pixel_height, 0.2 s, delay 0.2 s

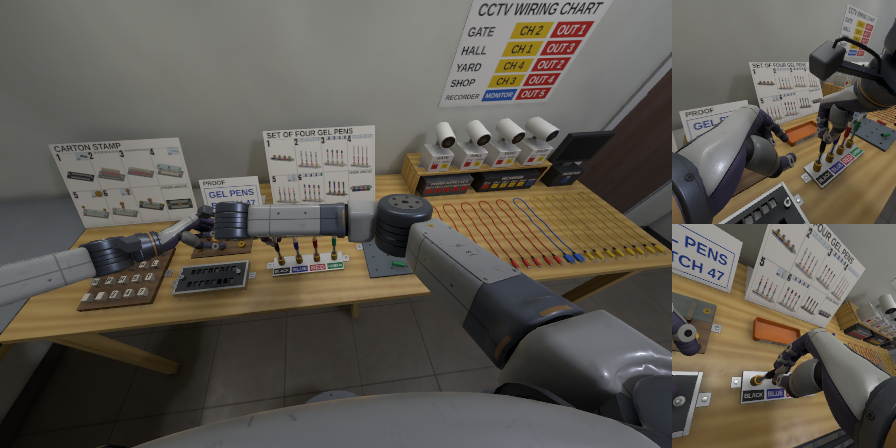R -178 519 395, -1 100 0, 34 0 94, 3, tips 14 36 124, 24 54 126, 7 55 125, -10 42 56, -22 41 51. L -305 481 372, 72 68 12, -13 30 -94, 10, tips 15 -29 124, 15 -64 125, 7 -44 74, -10 -40 66, -21 -39 60. Base. Head -7 49. Camera 656, 0 75 66, 100 0 0

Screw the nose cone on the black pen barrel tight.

R274239138500525499497t503512496i499495498m499496498r500501499l500500500 L223237175500500500501t500500500i500500500m500500499l500500500 B500500500
